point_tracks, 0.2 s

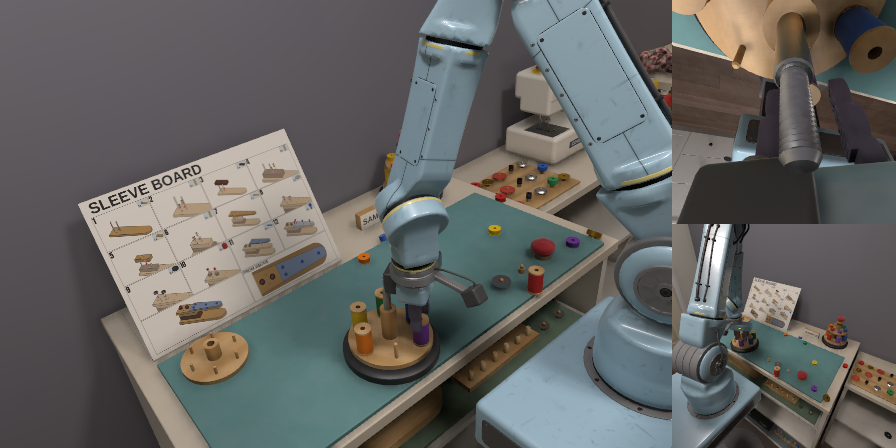R 123 148 806, 12 85 51, 39 -52 76, 33. Camera 645, -12 -85 -51
0: (412.6, 256.1, 0.744)
1: (411.4, 332.4, 0.785)
2: (420.8, 309.4, 0.826)

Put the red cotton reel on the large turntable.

0: (412.3, 237.0, 0.728)
1: (411.1, 315.9, 0.769)
2: (420.7, 293.2, 0.810)
